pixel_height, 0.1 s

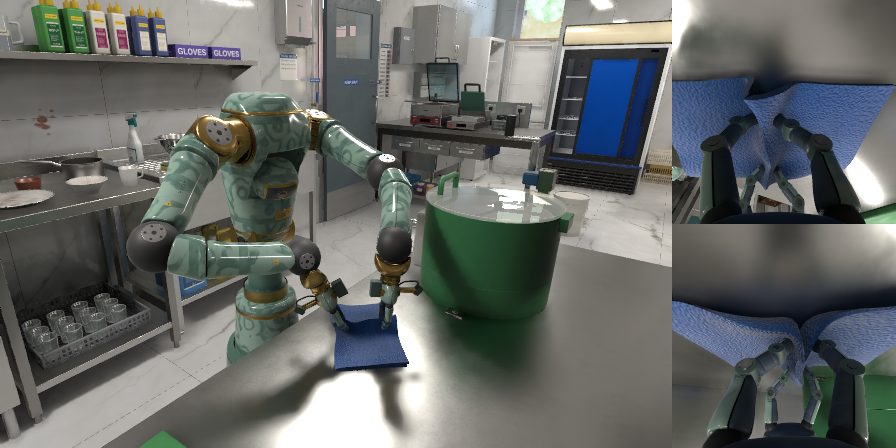R 24 469 712, 47 88 1, -9 4 99, 6, tips 0 4 94, 0 20 96. L 100 469 719, -6 100 -5, 9 -5 -99, 8, tips 0 -4 94, 0 -23 96. Camera 495, 0 33 94, 100 -1 0

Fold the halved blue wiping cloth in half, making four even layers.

R346315063485500498494t500511494i500482494 L386314063485500499492t500489494i500520494
